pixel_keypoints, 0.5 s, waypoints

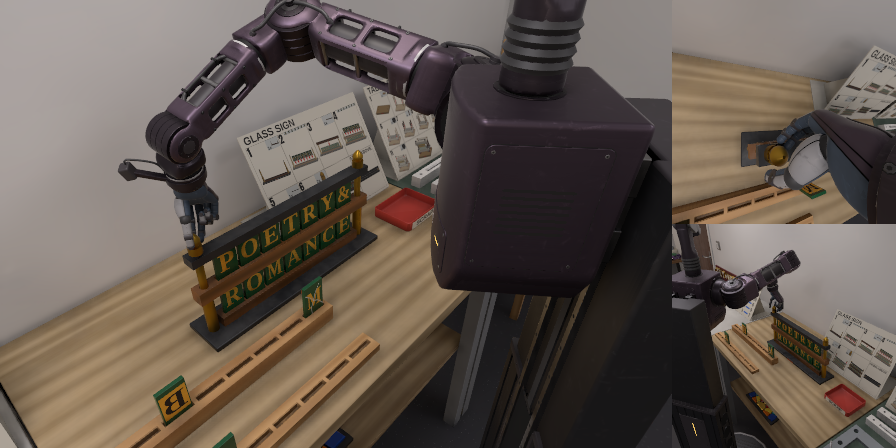R -251 27 814, 5 98 19, -7 -19 98, 36, tips 12 15 105, 20 64 106, 5 64 105, -8 34 55, -18 33 48. Base. Camera 729, -1 -82 -58

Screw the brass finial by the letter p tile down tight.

R318435464367519518346525480t500500500i501501500m500500500r500500500l500500502 B500500500
